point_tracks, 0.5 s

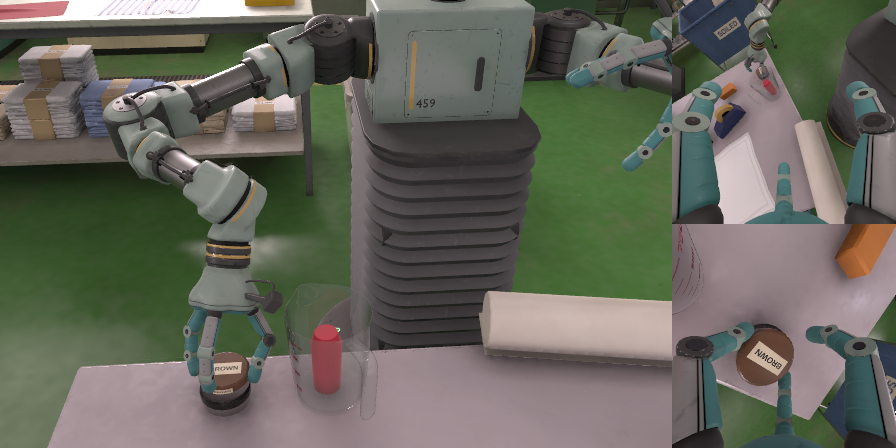R -159 204 840, -8 100 5, -93 -6 -37, 72, tips 0 -47 147, 32 18 146, -41 25 147. L 321 -145 758, -78 50 39, -1 -62 79, 142, tips 0 82 147, 71 -41 147, -71 -41 147. Camera 677, -1 -85 -53
0: (225.0, 285.6, 0.835)
1: (251.4, 371.9, 0.857)
2: (184.3, 374.0, 0.823)
3: (0.000, -0.047, 0.147)
4: (0.032, 0.018, 0.146)
5: (-0.041, 0.025, 0.147)
10: (694.1, 44.9, 0.712)
11: (575.6, 76.1, 0.822)
12: (620.8, 138.2, 0.695)
13: (0.000, 0.082, 0.147)
14: (0.071, -0.041, 0.147)
15: (-0.071, -0.041, 0.147)

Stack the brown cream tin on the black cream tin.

0: (224.9, 286.4, 0.835)
1: (243.1, 372.9, 0.853)
2: (193.1, 374.6, 0.828)
3: (0.000, -0.037, 0.146)
4: (0.025, 0.015, 0.144)
5: (-0.029, 0.017, 0.146)
10: (694.2, 44.9, 0.712)
11: (575.7, 76.2, 0.822)
12: (621.0, 138.2, 0.695)
